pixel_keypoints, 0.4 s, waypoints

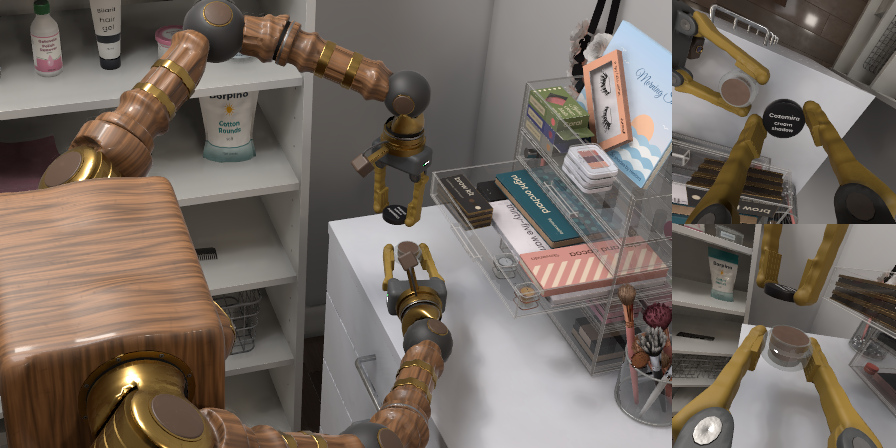R 112 50 1788, -10 -59 80, 99 -2 11, 38. L 98 -24 1793, -4 81 59, -81 -37 45, 43. Camera 1180, 4 -81 -58

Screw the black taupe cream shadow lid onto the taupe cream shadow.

R581618500554546500584545500 L576404479554504468586496492
